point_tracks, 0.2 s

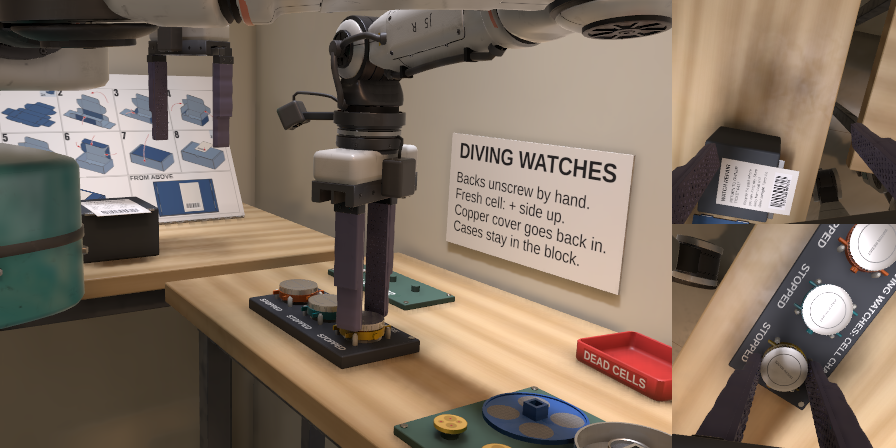R 28 88 737, -2 98 20, 54 -16 83, 44. L -221 -133 1088, -3 98 20, 78 15 -61, 128. Base. Camera 277, 3 -98 -20
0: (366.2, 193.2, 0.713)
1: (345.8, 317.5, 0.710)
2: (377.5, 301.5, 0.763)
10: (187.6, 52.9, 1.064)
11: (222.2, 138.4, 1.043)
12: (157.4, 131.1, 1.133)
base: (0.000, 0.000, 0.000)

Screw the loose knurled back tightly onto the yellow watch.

0: (364.7, 194.0, 0.713)
1: (339.1, 320.1, 0.705)
2: (380.2, 300.5, 0.770)
10: (187.5, 53.0, 1.064)
11: (222.1, 138.5, 1.043)
12: (157.4, 131.1, 1.133)
